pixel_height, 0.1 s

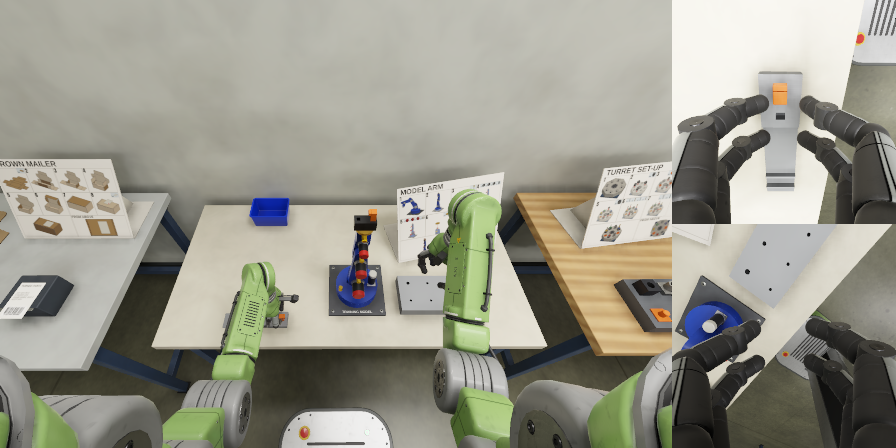R 271 678 361, 0 100 -1, 63 0 -78, 38, tips 18 -27 146, 18 27 147, -18 26 147, -18 -27 146. L -200 909 333, 0 100 -1, -1 -1 -100, 26, tips 18 21 146, 18 -21 146, -18 -21 147, -18 21 147. Base. Head 0 52. Camera 978, 0 79 61, 100 0 0

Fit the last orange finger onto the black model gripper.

R436272299500500500501t500500500i500501500m500500500r500500501 L274314051500498500499t500499500i500501500m500501500r500499500 B500500500
